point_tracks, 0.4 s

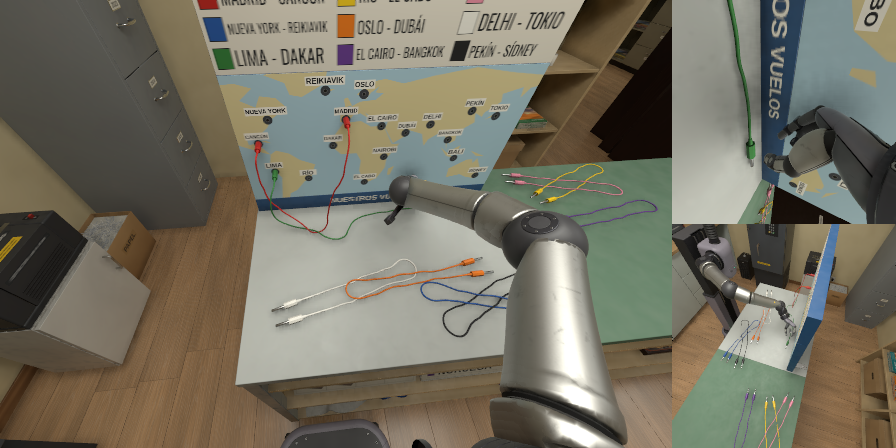R 251 -77 777, 70 35 62, -20 -73 65, 16, tips 12 20 104, 13 59 105, 5 37 63, -8 34 56. Base. Head -6 49. Camera 590, 0 -66 -75
0: (397.4, 178.2, 0.703)
1: (422.5, 200.9, 0.765)
2: (417.6, 192.9, 0.788)
3: (0.012, 0.020, 0.104)
4: (0.013, 0.059, 0.105)
5: (0.005, 0.037, 0.063)
6: (-0.008, 0.034, 0.056)
base: (0.000, 0.000, 0.000)
head: (-0.100, 0.850)

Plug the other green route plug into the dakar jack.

0: (397.7, 179.5, 0.709)
1: (422.7, 201.8, 0.771)
2: (417.7, 193.8, 0.794)
3: (0.012, 0.019, 0.104)
4: (0.012, 0.059, 0.105)
5: (0.005, 0.036, 0.062)
6: (-0.008, 0.034, 0.055)
